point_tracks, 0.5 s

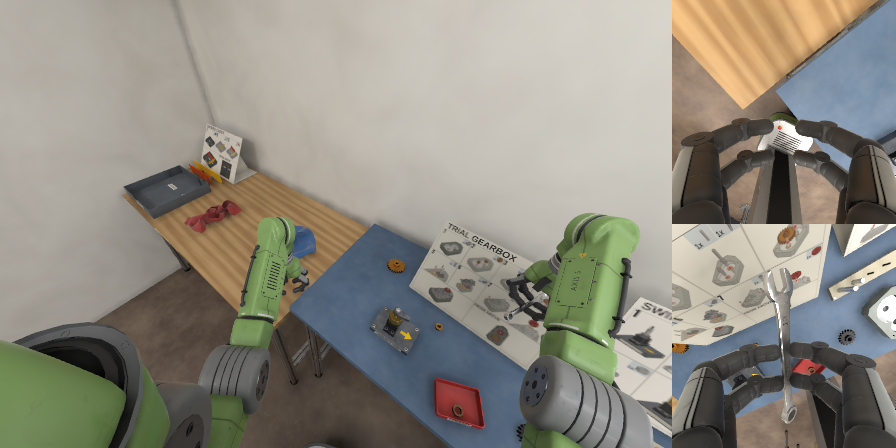R 485 208 612, -1 74 68, 39 63 -68, 6, tips 18 -10 128, 18 12 132, -18 13 132, -18 -8 127. L -149 208 771, 0 74 67, 98 -14 15, 20, tips 18 18 130, 18 -18 131, -18 -18 130, -18 18 130. Base. Camera 833, 0 -74 -67
0: (554.2, 276.9, 0.531)
1: (520.3, 300.1, 0.621)
2: (529.6, 308.7, 0.603)
3: (0.018, -0.010, 0.128)
4: (0.018, 0.012, 0.132)
5: (-0.018, 0.013, 0.132)
6: (-0.018, -0.008, 0.127)
10: (283.1, 264.4, 0.690)
11: (294.9, 286.4, 0.774)
12: (282.3, 288.8, 0.768)
13: (0.018, 0.018, 0.130)
14: (0.018, -0.018, 0.131)
15: (-0.018, -0.018, 0.130)
16: (-0.018, 0.018, 0.130)
base: (0.000, 0.000, 0.000)

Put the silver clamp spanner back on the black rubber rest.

0: (616.5, 295.7, 0.497)
1: (572.1, 319.7, 0.582)
2: (582.4, 324.9, 0.573)
3: (0.018, -0.009, 0.128)
4: (0.018, 0.005, 0.127)
5: (-0.018, 0.005, 0.127)
6: (-0.018, -0.005, 0.127)
10: (283.2, 264.5, 0.690)
11: (295.0, 286.5, 0.774)
12: (282.4, 288.8, 0.768)
16: (-0.018, 0.017, 0.130)
